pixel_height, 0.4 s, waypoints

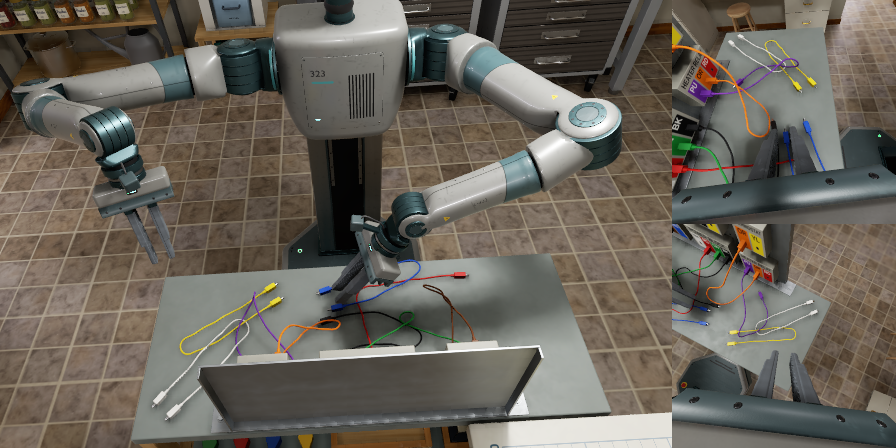R -383 776 588, 12 95 -29, -93 0 -37, 22. L -38 932 586, -56 82 -12, -21 0 98, 22. Base. Camera 1002, -4 77 64, 100 5 0

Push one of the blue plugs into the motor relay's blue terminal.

R161252226 L339303020500499500500 B500500500
